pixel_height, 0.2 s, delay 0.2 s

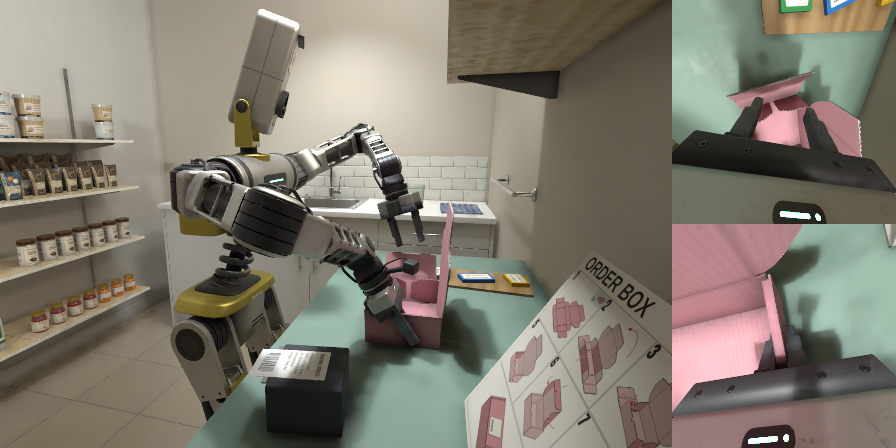R 154 383 717, 54 83 -13, -24 0 -97, 9. L 200 253 1013, 28 94 -20, 75 -34 -56, 58. Base. Camera 405, 0 20 98, 100 0 0

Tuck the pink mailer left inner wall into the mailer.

R412337020500500498496 L412241131485543465500 B500500500
